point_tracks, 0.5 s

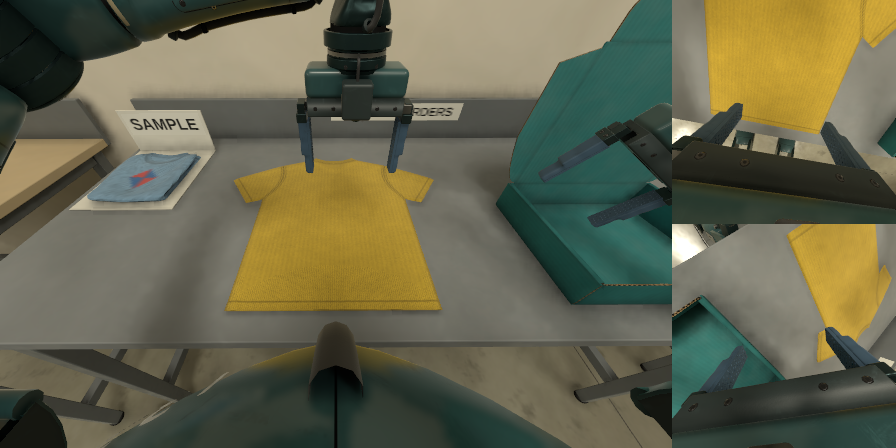R 370 -43 359, -49 49 72, -81 -57 -15, 110. L 22 -90 342, 0 71 71, 100 0 0, 110. Base. Head 0 45. Camera 380, 0 -71 -71
0: (700.8, 136.0, 0.273)
1: (601.5, 219.4, 0.369)
2: (546.8, 169.9, 0.349)
10: (355.0, 64.7, 0.257)
11: (394.2, 161.6, 0.342)
12: (305.9, 161.7, 0.342)
base: (0.000, 0.000, 0.000)
head: (-0.001, 0.787)

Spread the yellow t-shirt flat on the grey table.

0: (563.3, 136.5, 0.361)
1: (513.8, 204.7, 0.455)
2: (465.6, 168.3, 0.429)
10: (354.9, 64.6, 0.257)
11: (394.2, 161.5, 0.342)
12: (305.8, 161.6, 0.342)
